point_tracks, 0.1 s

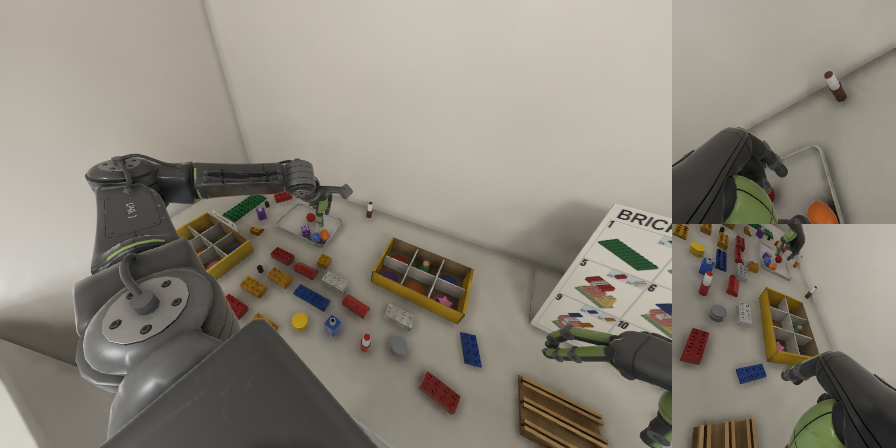R 367 230 316, -1 72 69, -45 -62 64, 96, tips 15 -12 123, 23 101 126, 6 106 125, -10 41 66, -21 39 60. L -36 -22 692, 0 73 68, -28 65 -70, 27, tips 15 -18 124, 15 -76 125, 6 -43 74, -10 -41 66, -21 -39 60. Base. Head 43 43. Camera 534, 0 -73 -69
0: (688.8, 361.5, 0.232)
1: (650.8, 437.1, 0.279)
2: (551.1, 346.2, 0.353)
3: (0.015, -0.012, 0.123)
4: (0.023, 0.101, 0.126)
5: (0.006, 0.106, 0.125)
6: (-0.010, 0.041, 0.066)
7: (-0.021, 0.039, 0.060)
10: (321.8, 182.7, 0.610)
11: (320.7, 220.8, 0.676)
12: (325.5, 211.2, 0.708)
13: (0.015, -0.018, 0.124)
14: (0.015, -0.076, 0.125)
15: (0.006, -0.043, 0.074)
16: (-0.010, -0.041, 0.066)
17: (-0.021, -0.039, 0.060)
base: (0.000, 0.000, 0.000)
head: (0.744, 0.755)

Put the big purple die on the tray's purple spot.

0: (688.9, 361.6, 0.232)
1: (650.8, 437.1, 0.278)
2: (551.1, 346.2, 0.353)
4: (0.024, 0.106, 0.124)
6: (-0.010, 0.041, 0.065)
10: (319.2, 183.0, 0.610)
11: (319.0, 221.1, 0.675)
12: (322.8, 211.5, 0.708)
13: (0.015, -0.019, 0.124)
14: (0.015, -0.075, 0.125)
15: (0.006, -0.044, 0.074)
16: (-0.010, -0.041, 0.065)
head: (0.743, 0.755)
